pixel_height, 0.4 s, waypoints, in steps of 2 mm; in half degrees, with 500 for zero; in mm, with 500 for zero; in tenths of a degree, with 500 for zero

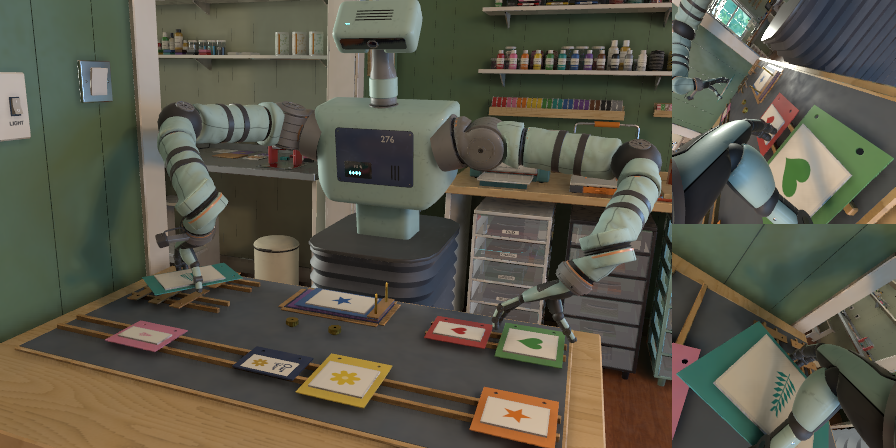R -282 399 1113, 5 100 7, -49 -3 87, 81, tips 13 -20 97, 18 100 98, 3 100 100. L 363 450 994, -6 100 -7, 92 3 -38, 81, tips 13 25 94, 18 -104 95, 3 -105 96. Base. Camera 1267, 0 24 97, 100 -2 0

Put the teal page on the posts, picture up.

R221276434500527499500t500501501i500498501m500499500 L532334408501500500500t500500500i500501500m500500500 B500500500
